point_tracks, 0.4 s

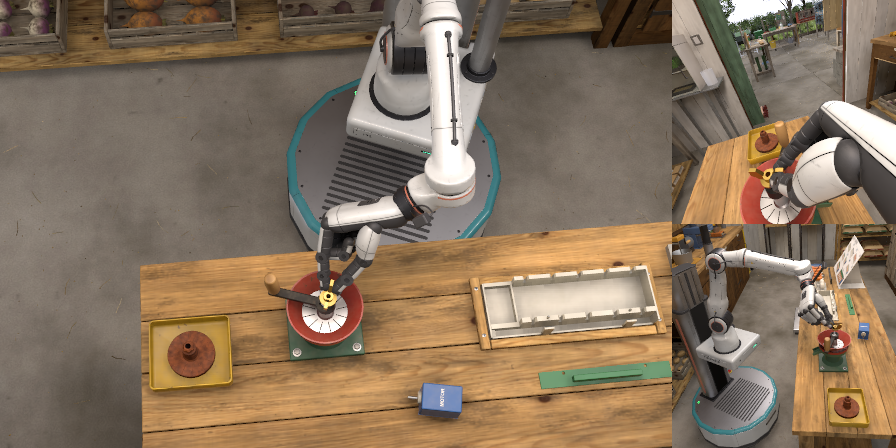R -7 107 1658, -30 89 34, -92 -36 13, 0, tips 22 56 176, 25 77 179, 9 64 89, -14 61 79, -31 59 72. Base. Camera 1764, 3 -40 -91
0: (351.4, 223.0, 1.617)
1: (336.4, 283.3, 1.656)
2: (326.4, 279.3, 1.659)
3: (0.022, 0.056, 0.176)
4: (0.025, 0.077, 0.179)
5: (0.009, 0.064, 0.089)
6: (-0.014, 0.061, 0.079)
7: (-0.031, 0.059, 0.072)
base: (0.000, 0.000, 0.000)

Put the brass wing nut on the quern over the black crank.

0: (348.2, 223.0, 1.621)
1: (334.6, 283.5, 1.660)
2: (324.6, 279.6, 1.664)
3: (0.026, 0.074, 0.170)
4: (0.027, 0.057, 0.171)
6: (-0.014, 0.062, 0.079)
7: (-0.030, 0.059, 0.072)
